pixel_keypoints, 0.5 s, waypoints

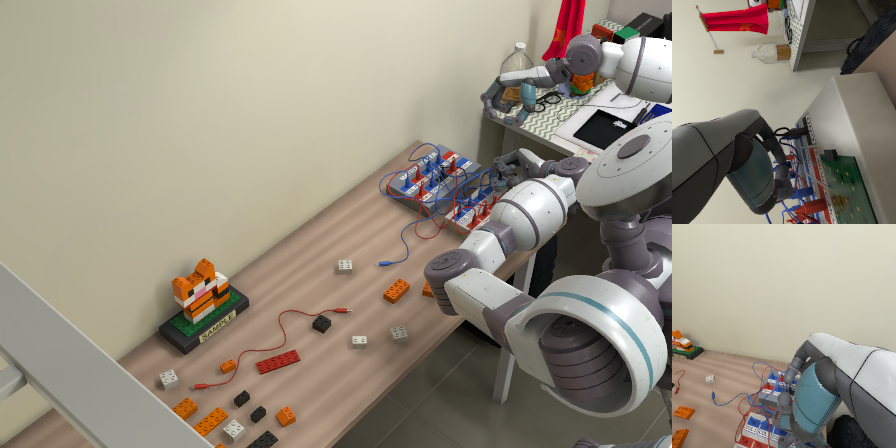R 401 -250 2151, -37 90 25, -75 -44 49, 7, tips 25 39 133, 26 77 135, 9 54 93. L 402 -120 2292, -87 28 41, -9 73 -67, 0, tips 24 -44 134, 27 -69 137, 9 -56 79. Camera 1560, -1 -73 -68

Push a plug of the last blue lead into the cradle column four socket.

R681279500666351499655343501t500499500i500500500m500500500 L693413504649439502649428505t500494497i501507496m500500500
